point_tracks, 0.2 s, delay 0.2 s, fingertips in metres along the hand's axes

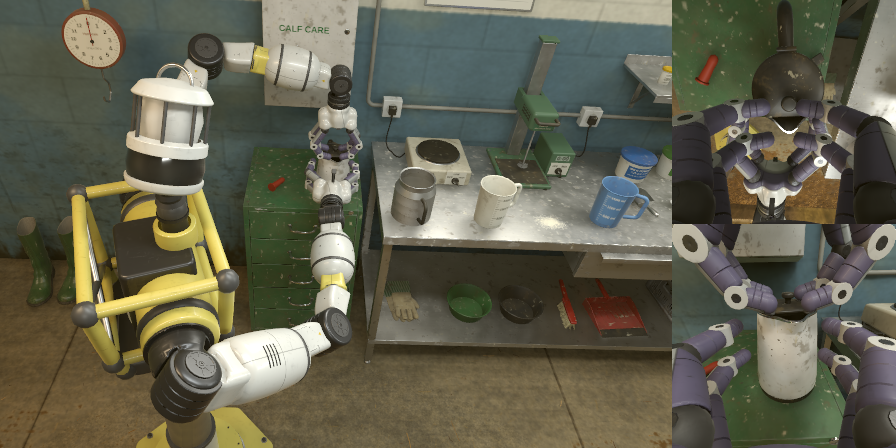R -15 -222 2137, 0 -60 80, 100 5 4, 130, tips 29 -80 235, 29 75 235, -29 75 235, -29 -75 235. L -6 -278 2114, -7 71 70, 99 -1 11, 36, tips 29 29 211, 29 -33 211, -29 -28 210, -29 29 210. Camera 2189, 6 -76 -65
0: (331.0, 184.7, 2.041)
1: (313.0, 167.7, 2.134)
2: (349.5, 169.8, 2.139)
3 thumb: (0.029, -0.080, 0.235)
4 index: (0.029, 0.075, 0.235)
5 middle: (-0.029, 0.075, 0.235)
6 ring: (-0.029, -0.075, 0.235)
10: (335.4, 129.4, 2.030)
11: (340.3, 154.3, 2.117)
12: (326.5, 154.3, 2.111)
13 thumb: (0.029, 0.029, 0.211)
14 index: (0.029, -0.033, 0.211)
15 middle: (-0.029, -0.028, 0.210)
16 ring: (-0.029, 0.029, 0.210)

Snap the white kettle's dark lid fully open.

0: (331.1, 184.4, 2.042)
1: (311.4, 167.3, 2.135)
2: (351.4, 169.7, 2.141)
3 thumb: (0.029, -0.085, 0.235)
4 index: (0.029, 0.085, 0.235)
5 middle: (-0.029, 0.085, 0.235)
6 ring: (-0.029, -0.085, 0.235)
10: (335.6, 129.5, 2.031)
11: (339.9, 154.3, 2.117)
12: (327.2, 154.3, 2.111)
13 thumb: (0.029, 0.028, 0.211)
14 index: (0.029, -0.029, 0.211)
15 middle: (-0.029, -0.028, 0.211)
16 ring: (-0.029, 0.029, 0.211)
